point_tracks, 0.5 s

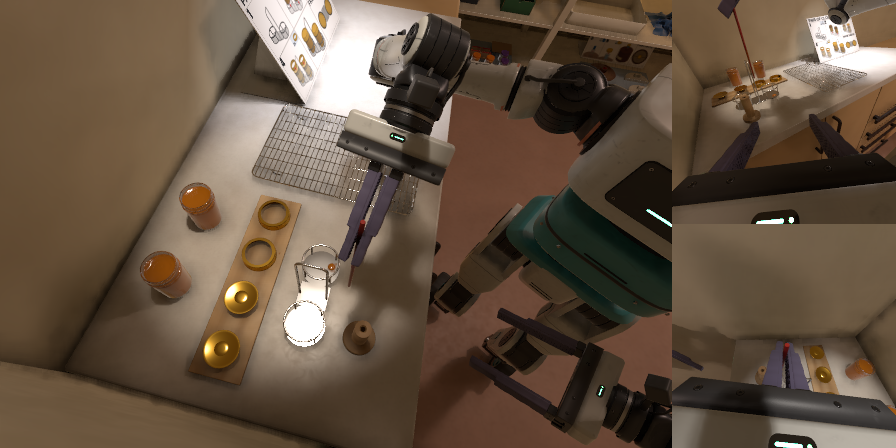R 22 37 453, -36 91 19, -90 -39 17, 6. L 264 195 595, -73 -36 58, 64 -66 40, 92. Base. Camera 1621, 4 -48 -88
0: (387.8, 163.9, 0.430)
1: (361.2, 256.2, 0.451)
2: (342.7, 248.0, 0.455)
10: (570.4, 382.0, 0.525)
11: (505.6, 313.0, 0.617)
12: (475.2, 365.4, 0.573)
base: (0.000, 0.000, 0.000)

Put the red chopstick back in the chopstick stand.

0: (410.8, 213.2, 0.408)
1: (379.5, 306.8, 0.429)
2: (364.2, 299.7, 0.433)
10: (570.4, 382.2, 0.525)
11: (505.6, 313.1, 0.617)
12: (475.2, 365.5, 0.573)
